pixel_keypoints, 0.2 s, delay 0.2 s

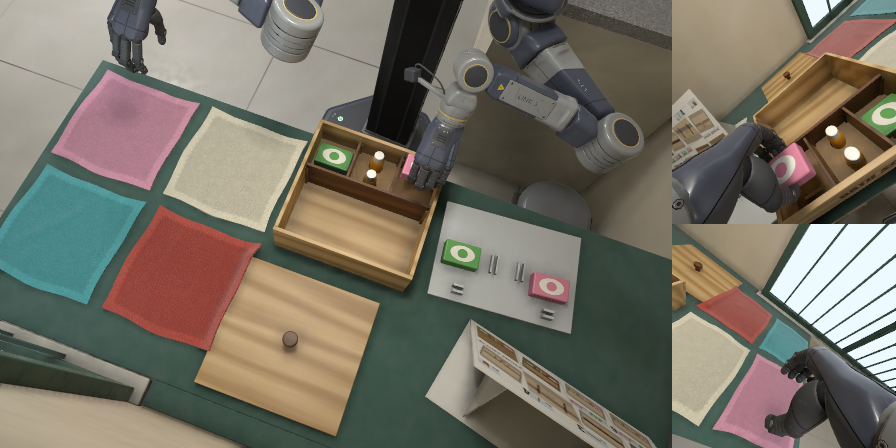R -367 -339 1056, -7 35 93, -40 85 -35, 62, tips 15 8 125, 21 85 125, 4 86 125, -12 86 122, -28 89 109. L 177 -117 1125, -7 35 93, 40 -85 35, 46, tips 15 -17 124, 21 -77 125, 4 -77 125, -13 -76 122, -27 -73 109. Base. Camera 1130, 7 -36 -93

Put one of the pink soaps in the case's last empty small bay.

R298178500327220501304269499t500500500i500500501m500500500r500500500l500501500 L594378507585405504577433508t500462488i499523495m501513497r501507499l500500500 B500500500
